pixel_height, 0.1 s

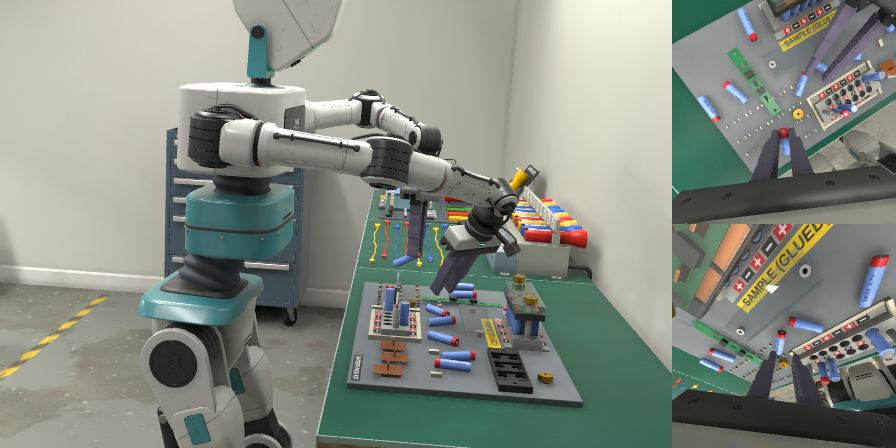R 258 470 1765, -31 85 43, -82 -1 -57, 29. L 206 426 1900, -3 99 -15, -45 -15 -88, 17. Base. Camera 554, 1 19 98, 100 -5 0

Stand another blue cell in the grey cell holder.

R446297058497501497500 L414246148490507486483
